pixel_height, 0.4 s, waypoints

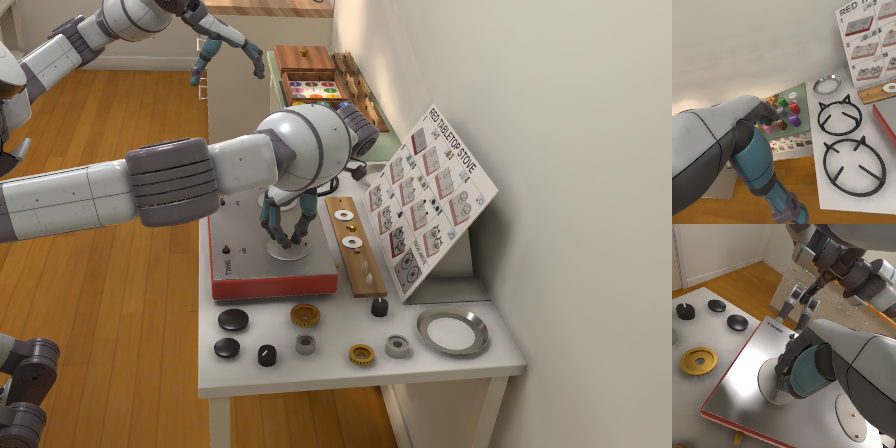R -37 751 1124, 2 100 -2, -99 1 -16, 3, tips 19 47 153, 33 69 154, 9 72 153. L -227 600 1596, 1 100 0, -86 1 -50, 119, tips 22 29 142, 30 -145 144, 6 -145 145. Base. Camera 843, 4 53 84, 100 -8 0

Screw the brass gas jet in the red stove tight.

R287238090502611500497t506515495i500496499m500499500 L227078244t500501500i500500499m500500500 B500500500
